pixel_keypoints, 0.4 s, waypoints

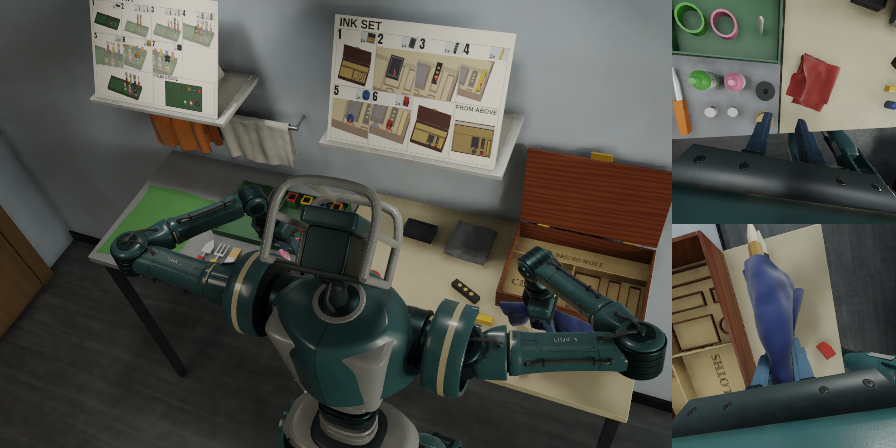R 504 233 1562, 36 70 61, -41 71 -57, 19. L -117 62 1750, 39 57 72, 78 21 -59, 33. Base. Camera 1512, -15 -65 -75

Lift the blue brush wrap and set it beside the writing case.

R702621508712663505709679508 L434495500 B500500500
